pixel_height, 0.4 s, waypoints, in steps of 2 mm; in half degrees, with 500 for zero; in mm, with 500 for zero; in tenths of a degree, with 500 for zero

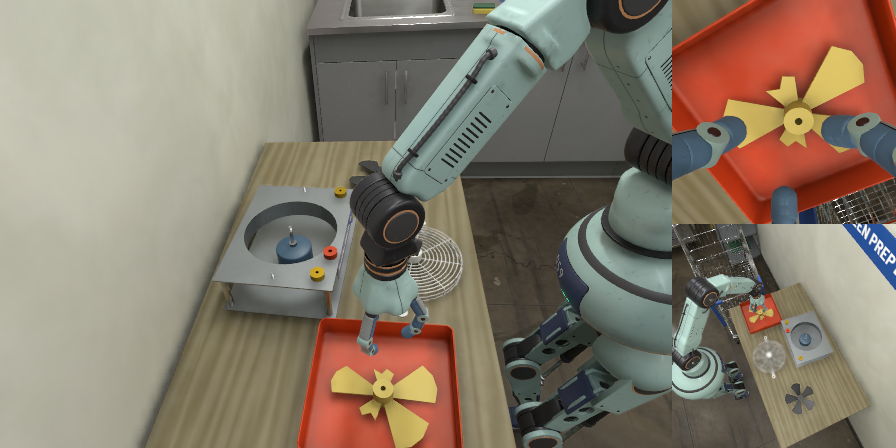R 36 607 432, -1 100 0, 43 0 -90, 54, tips 0 -35 146, 30 17 147, -31 18 147. Base. Camera 1563, -5 65 75, 100 7 0

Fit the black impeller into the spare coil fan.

R383259486500529499501t500499500i500500500m500500500 B500500500
